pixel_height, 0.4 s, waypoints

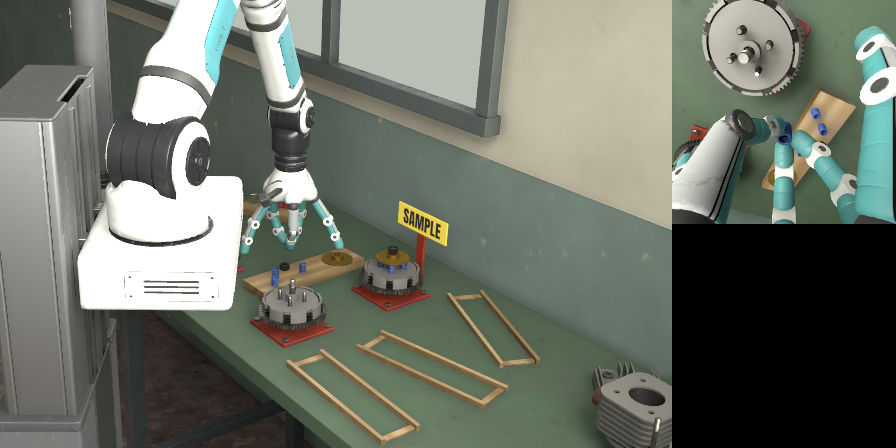R -63 751 1675, 0 100 1, -19 -1 98, 11, tips 0 -12 146, 89 -29 145, 8 11 146, -8 11 147, -91 -30 145. Base. Camera 904, 1 39 92, 100 -4 0

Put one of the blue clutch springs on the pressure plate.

R280260137499500500489t500506497i500500500m497495497r504495497l499500499 B500500500
